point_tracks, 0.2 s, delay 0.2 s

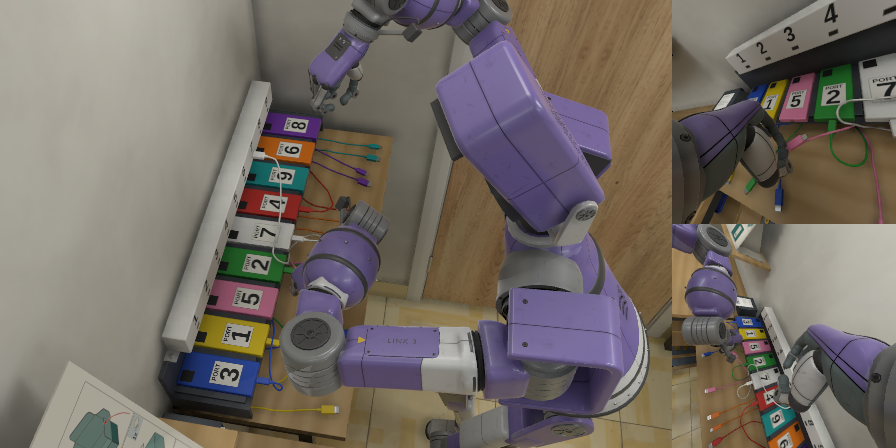R 1 -208 1146, 0 58 82, -81 48 -33, 4, tips 18 33 107, 18 61 108, 6 44 74, -10 40 66. L -46 135 1284, 1 53 85, 89 -40 23, 0, tips 17 -37 106, 19 -52 108, 6 -45 63, -10 -43 56. Base. Camera 2078, 0 -58 -82
0: (335.5, 53.4, 1.048)
1: (341.3, 103.8, 1.150)
2: (330.2, 109.4, 1.142)
3: (0.018, 0.033, 0.107)
4: (0.018, 0.061, 0.108)
5: (0.006, 0.044, 0.074)
6: (-0.010, 0.040, 0.066)
10: (309.2, 261.9, 1.182)
11: (316.5, 288.3, 1.287)
12: (307.5, 292.5, 1.282)
13: (0.017, -0.037, 0.106)
14: (0.019, -0.052, 0.108)
15: (0.006, -0.045, 0.063)
16: (-0.010, -0.043, 0.056)
base: (0.000, 0.000, 0.000)

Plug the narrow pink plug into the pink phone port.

0: (335.3, 53.4, 1.048)
1: (341.1, 103.8, 1.150)
2: (330.0, 109.5, 1.142)
3: (0.017, 0.033, 0.107)
4: (0.018, 0.062, 0.107)
5: (0.006, 0.043, 0.074)
10: (308.2, 283.2, 1.193)
11: (311.9, 306.3, 1.300)
12: (306.3, 313.9, 1.290)
13: (0.018, -0.045, 0.102)
14: (0.020, -0.045, 0.104)
